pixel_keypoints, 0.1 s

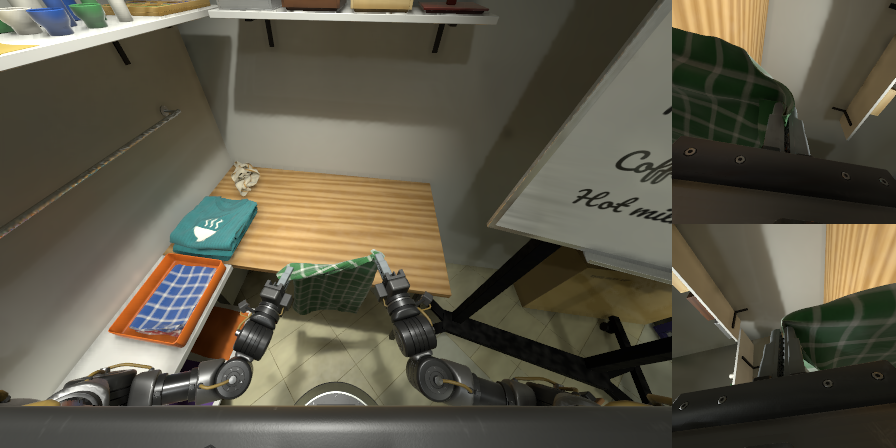R 122 100 636, -25 -71 66, 0 68 74, 3. L -144 148 696, 28 -66 70, 1 -73 -69, 3. Base. Head 0 49. Camera 838, 0 -66 -75

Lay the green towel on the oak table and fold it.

R557614548540556552539565556 L438623544454574557455579545 B500500500
